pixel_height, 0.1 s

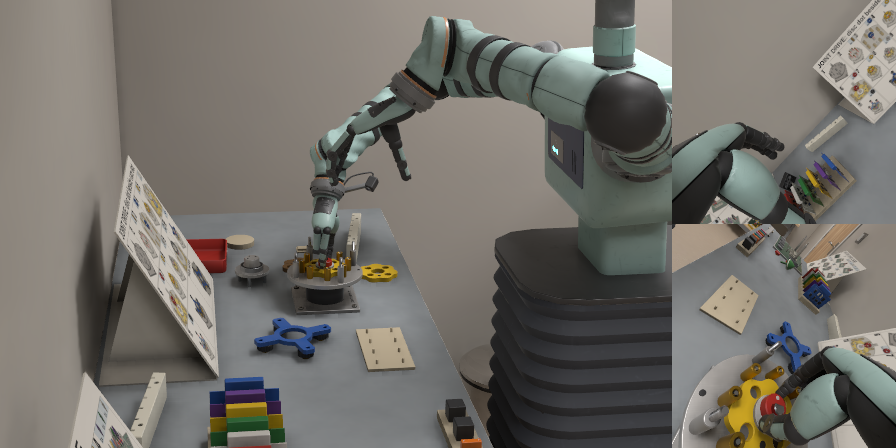R -17 771 1951, -1 100 0, -27 0 -96, 12, tips 13 22 105, 12 56 106, 6 37 57. L 48 455 1463, 0 100 0, 99 0 11, 81, tips 13 10 103, 18 -89 104, 3 -90 105. Base. Camera 859, 0 34 94, 100 0 0

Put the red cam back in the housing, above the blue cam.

R325258087500500500488t500507498i501493499m500500500 L369174404 B500500500
